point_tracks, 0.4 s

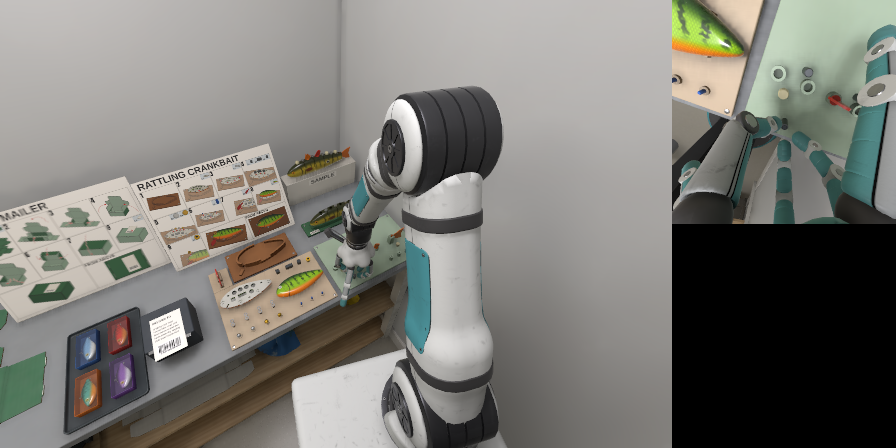R 57 145 894, 0 65 76, 100 0 -1, 20, tips 0 -18 147, 112 -36 129, 11 15 147, -10 15 147, -112 -36 130. Base. Camera 814, 0 -65 -76
0: (355.6, 247.2, 0.804)
1: (347.1, 270.0, 0.895)
2: (360.1, 270.1, 0.894)
3: (0.000, -0.018, 0.147)
4: (0.112, -0.036, 0.129)
5: (0.011, 0.015, 0.147)
6: (-0.010, 0.015, 0.147)
7: (-0.112, -0.036, 0.130)
base: (0.000, 0.000, 0.000)

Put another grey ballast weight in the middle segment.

0: (355.4, 249.6, 0.814)
1: (347.0, 272.0, 0.905)
2: (359.9, 272.1, 0.904)
3: (0.000, -0.017, 0.147)
4: (0.112, -0.036, 0.130)
7: (-0.112, -0.037, 0.130)
